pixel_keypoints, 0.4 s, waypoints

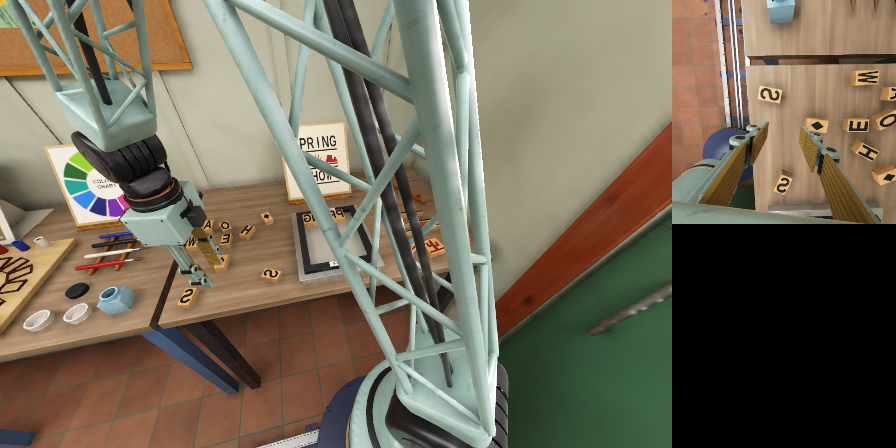R -340 121 605, 2 72 70, -6 -69 72, 62. Base. Head -29 43. Camera 584, 0 -73 -68

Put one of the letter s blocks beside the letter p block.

R320544449337611451353569457 B500500500 E501500
